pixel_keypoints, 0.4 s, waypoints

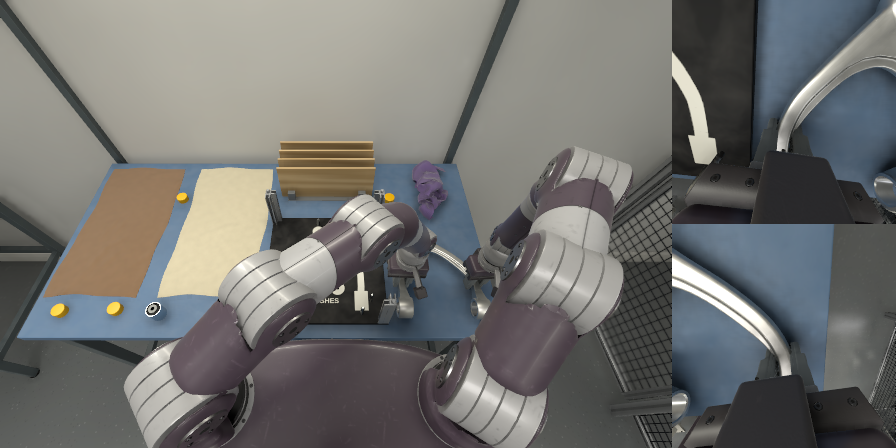R 378 162 873, 0 57 82, 100 -6 5, 20. L 180 158 876, 0 56 83, 100 3 -2, 20. Base. Head 0 56. Camera 835, 0 -56 -83

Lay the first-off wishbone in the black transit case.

R674498344647541364655540363 L579498344575540363562539363 B500500500
